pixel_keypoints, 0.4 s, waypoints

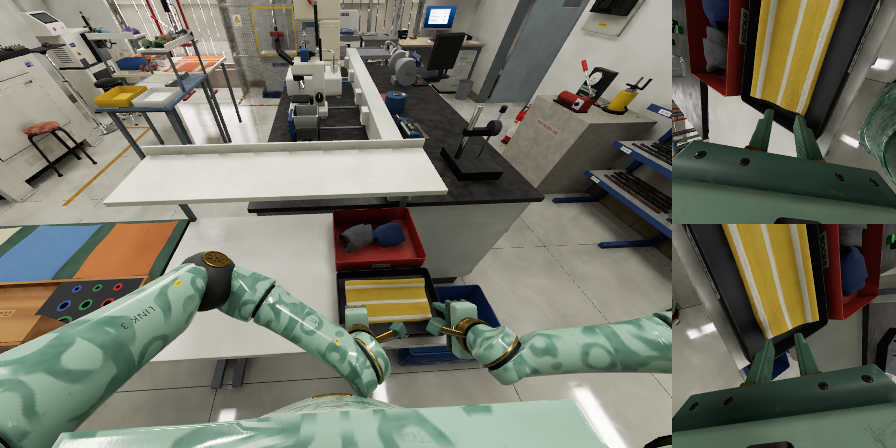R 271 236 593, -8 6 100, -2 -100 6, 29. L 47 244 583, 1 5 100, 5 100 -5, 29. Base. Head -3 48. Camera 686, 0 -67 -74

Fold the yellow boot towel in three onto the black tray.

R639637463606636462604606472 L517649461516643462514614471 B500500500 E499500
